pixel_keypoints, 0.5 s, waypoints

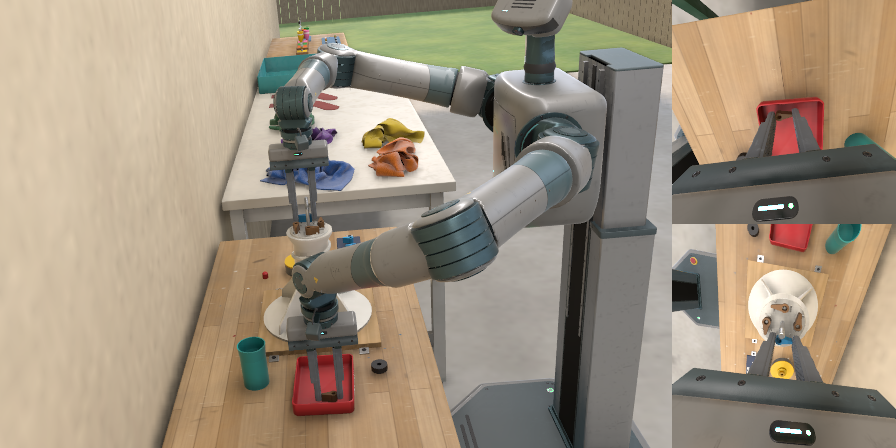R -72 -24 1550, 8 91 41, -100 9 -1, 31. L -14 327 1319, 8 91 41, -100 9 -1, 31. Base. Camera 869, -8 -91 -41

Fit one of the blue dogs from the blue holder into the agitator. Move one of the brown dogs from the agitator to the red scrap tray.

R464415502478487502459489502 L487680504481758504504755504 B500500500
